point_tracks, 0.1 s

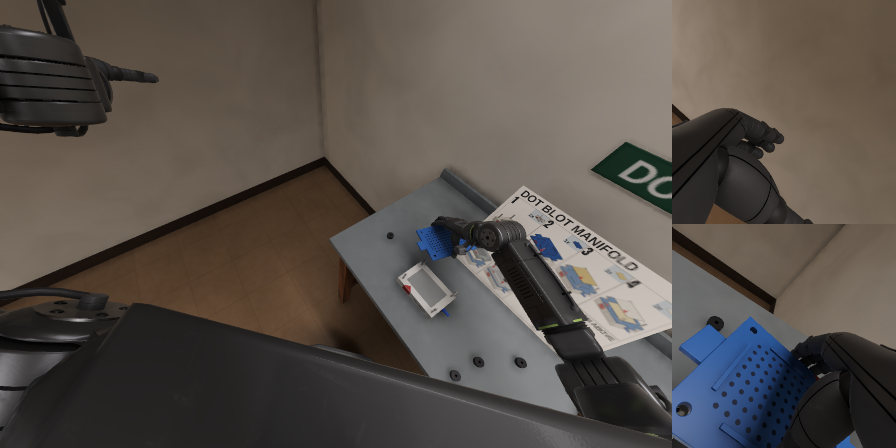R 340 50 710, 0 55 83, -27 -80 53, 81, tips 13 -20 98, 18 98 99, 4 98 101, -10 98 98, -23 90 84. L -338 -230 353, 11 -49 86, 99 6 -9, 81, tips 13 10 103, 18 -89 104, 3 -89 105, -11 -90 102, -24 -88 86. Base. Camera 746, 0 -55 -83
0: (459.8, 216.9, 0.610)
1: (451.0, 252.6, 0.683)
2: (434.3, 226.0, 0.736)
3: (0.013, -0.020, 0.098)
4: (0.018, 0.098, 0.099)
5: (0.004, 0.098, 0.101)
6: (-0.010, 0.098, 0.098)
7: (-0.023, 0.090, 0.084)
10: (19.4, 69.7, 0.249)
11: (149.7, 77.2, 0.348)
12: (91.6, 77.1, 0.357)
13: (0.013, 0.010, 0.103)
14: (0.018, -0.089, 0.104)
15: (0.003, -0.089, 0.105)
16: (-0.011, -0.090, 0.102)
17: (-0.024, -0.088, 0.086)
base: (0.000, 0.000, 0.000)

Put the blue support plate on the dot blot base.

0: (460.1, 217.0, 0.609)
1: (451.2, 252.7, 0.682)
2: (434.4, 226.0, 0.736)
3: (0.010, -0.017, 0.099)
4: (0.018, 0.088, 0.103)
5: (0.004, 0.092, 0.102)
6: (-0.009, 0.092, 0.100)
7: (-0.024, 0.090, 0.084)
10: (18.8, 69.8, 0.249)
11: (149.3, 77.3, 0.348)
12: (91.0, 77.1, 0.357)
base: (0.010, 0.010, 0.051)
